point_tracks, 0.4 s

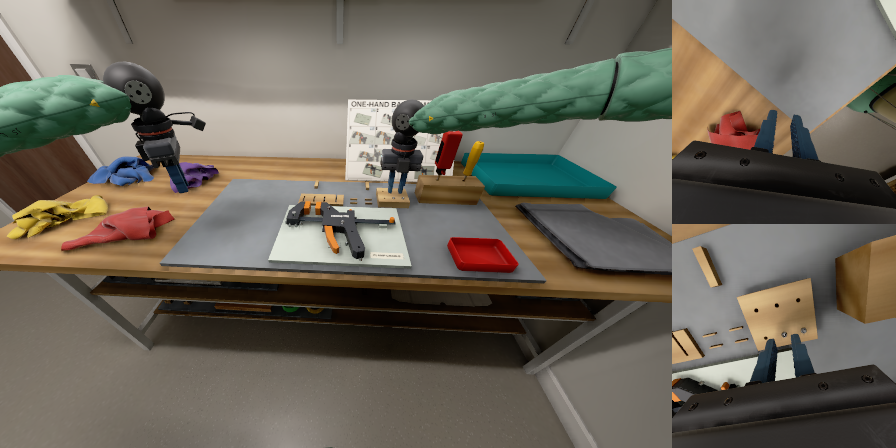R 190 -111 714, 0 78 63, 100 4 -5, 21. L -387 -98 563, 0 78 63, 45 56 -69, 21. Base. Head 3 38. Camera 435, 0 -78 -63
0: (401.6, 151.6, 0.639)
1: (388.0, 188.1, 0.715)
2: (400.9, 188.5, 0.714)
10: (157.6, 135.3, 0.488)
11: (181.1, 187.7, 0.549)
12: (181.5, 180.6, 0.577)
base: (0.000, 0.000, 0.000)
head: (0.055, 0.672)

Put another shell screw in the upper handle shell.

0: (400.2, 158.4, 0.652)
1: (387.0, 193.6, 0.729)
2: (399.7, 194.1, 0.727)
10: (157.8, 135.3, 0.488)
11: (181.2, 187.7, 0.549)
12: (181.6, 180.6, 0.577)
